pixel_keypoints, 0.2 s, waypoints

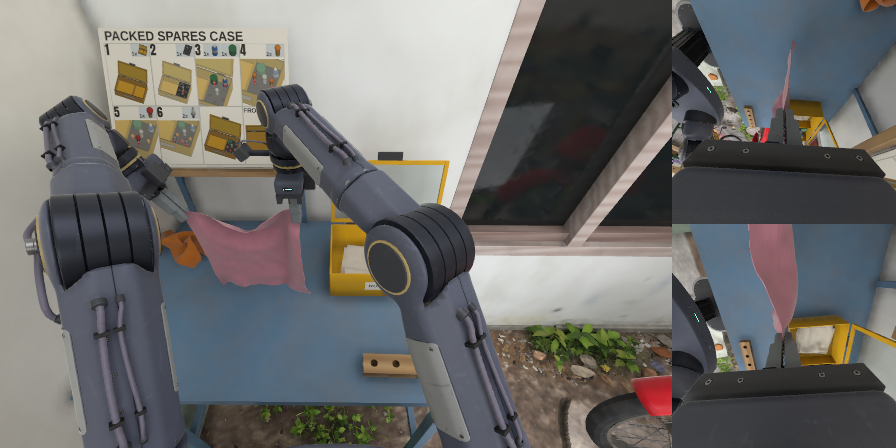R -84 -17 605, 0 75 66, 0 -66 75, 2. L -327 -21 605, 48 66 58, 1 -67 75, 2. Base. Head 0 41. Camera 697, 0 -75 -66

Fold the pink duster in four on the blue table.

R454412500459489504460483496 L297420500348480496346488504 B500500500
